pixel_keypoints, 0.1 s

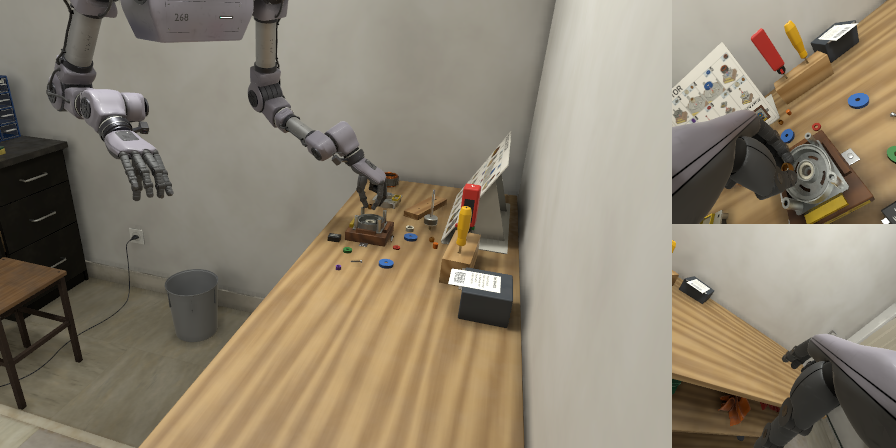R -381 -63 1016, 15 98 11, 74 -4 -67, 96, tips 15 -12 123, 26 105 124, 5 106 125, -16 106 122, -40 102 103. L 105 -59 1501, -3 91 41, -96 -14 23, 9, tips 15 -34 124, 21 -58 125, 5 -58 125, -12 -42 58, -28 -39 52. Base. Camera 658, 3 -91 -41

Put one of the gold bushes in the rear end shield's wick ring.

R303365500 L536421496530476496537477497t500494498i500503499m500504498r500501501l500501501 B500500500
